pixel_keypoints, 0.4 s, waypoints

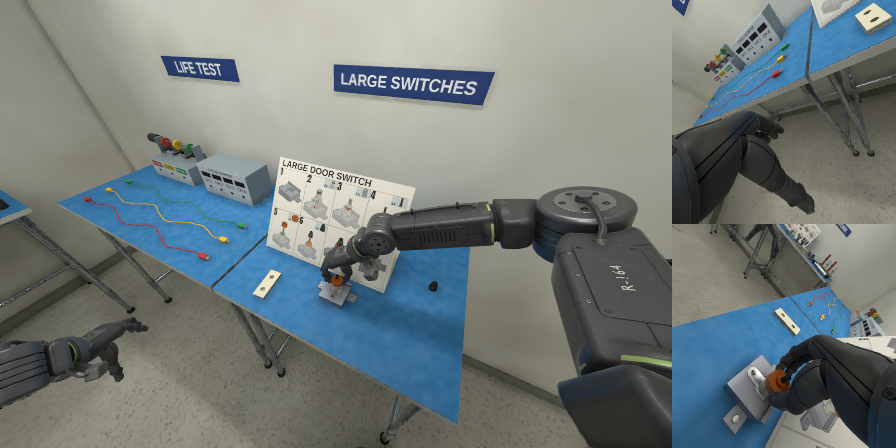R 2 147 597, 2 76 65, -97 -15 20, 23, tips 11 20 104, 20 57 105, 5 56 105, -9 36 47, -18 35 43. L -449 278 491, 1 76 65, 17 64 -75, 81, tips 13 10 103, 18 -89 104, 3 -90 105, -11 -90 102, -24 -88 86. Base. Head -10 40. Camera 564, -1 -76 -65

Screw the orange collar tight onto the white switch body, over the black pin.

R500536500502587490497575508t503517495i499490497m500492497r500500500l501499501 L257649501283726501307653501 B500500500 E500500
